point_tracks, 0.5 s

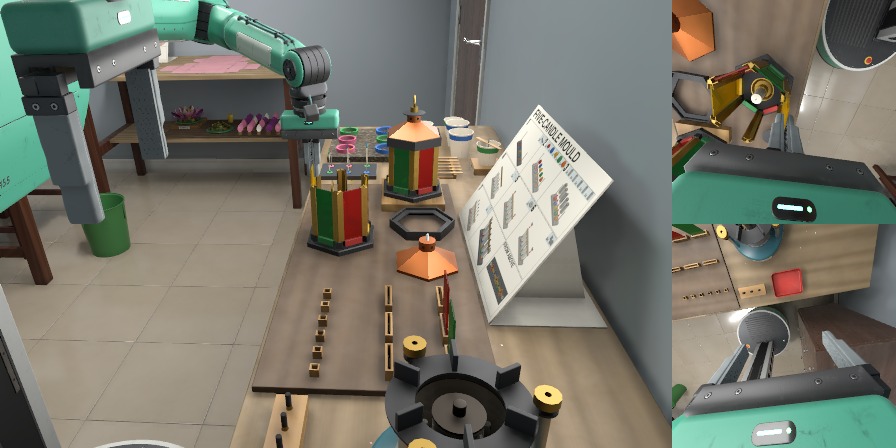R -159 -40 402, 3 89 45, -7 45 -89, 110. L -47 -111 1111, 4 89 45, -100 0 9, 2. Base. Camera 575, -3 -89 -45
0: (82.3, -4.9, 0.347)
1: (154.1, 141.6, 0.459)
2: (78.8, 207.1, 0.344)
10: (308.7, 111.6, 1.057)
11: (307.0, 169.0, 1.112)
12: (317.5, 169.0, 1.110)
base: (0.000, 0.000, 0.000)

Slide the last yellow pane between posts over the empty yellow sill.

0: (82.0, -5.0, 0.347)
1: (153.9, 141.4, 0.460)
2: (78.6, 206.9, 0.344)
10: (309.6, 129.5, 1.074)
11: (308.4, 185.3, 1.129)
12: (317.9, 185.2, 1.127)
